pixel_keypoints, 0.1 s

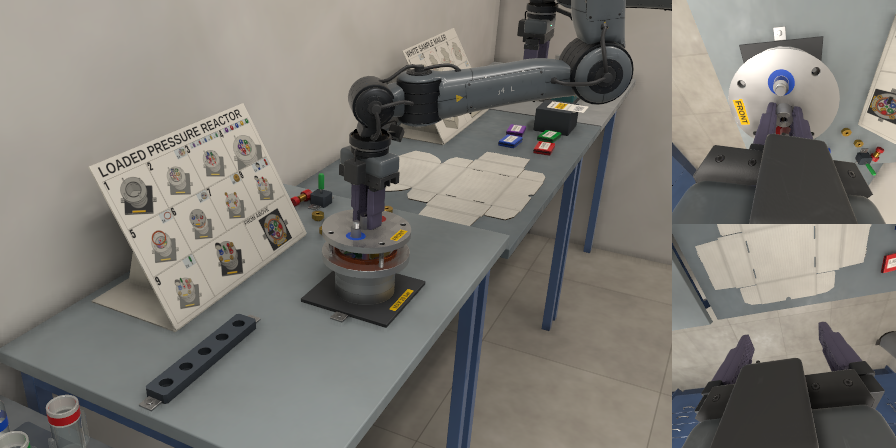R 462 -357 1714, -1 90 43, 47 -38 80, 94. L 54 -10 1276, -2 90 43, -71 -31 63, 23. Base. Camera 1510, 1 -90 -43

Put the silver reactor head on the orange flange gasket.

R702193500689279500701264500 L531390499525485493533490505 B500500500
